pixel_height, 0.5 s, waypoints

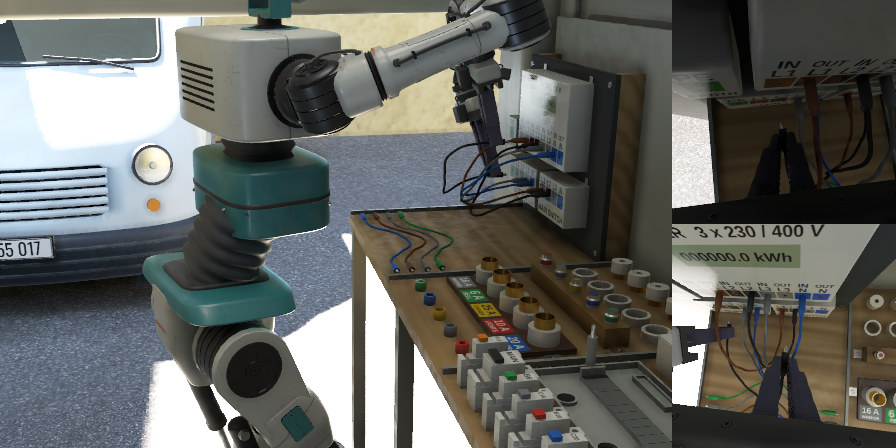R 309 316 1609, 26 95 16, 8 15 -99, 10. L 341 420 1766, 29 94 -20, 15 -25 -96, 10. Base. Camera 540, 0 29 96, 100 1 0

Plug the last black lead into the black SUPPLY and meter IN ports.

R506135226501493499490 L504172115501502498490 B500500500
